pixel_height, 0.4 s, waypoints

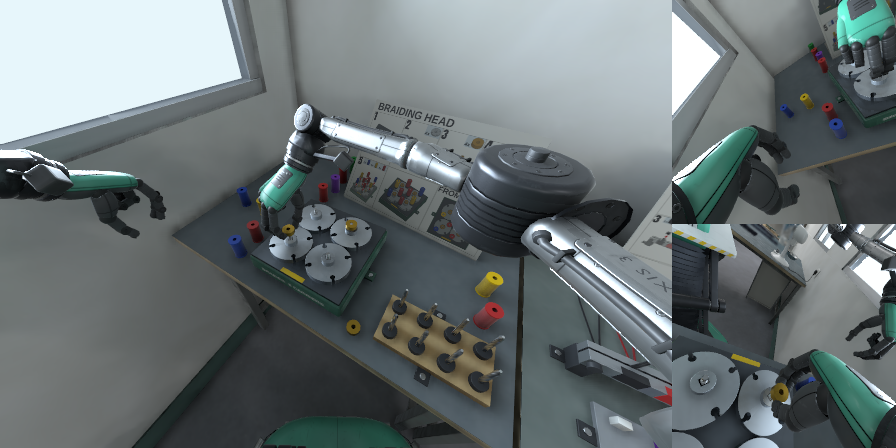R -107 360 348, 0 100 0, -75 0 -66, 18, tips 16 31 124, 24 66 125, 6 63 124, -10 43 56, -22 42 51. L -381 312 318, 0 100 0, -27 0 -96, 38, tips 15 -20 124, 24 -73 125, 6 -73 126, -10 -40 66, -21 -39 60. Base. Head 1 36. Camera 468, 0 71 71, 100 0 0

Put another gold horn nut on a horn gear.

R288230099500500500485t502517494i498490497m500495498r500500500l500500501 L144221157500500500501t500500500m500500500l500500500 B500500500 E501500
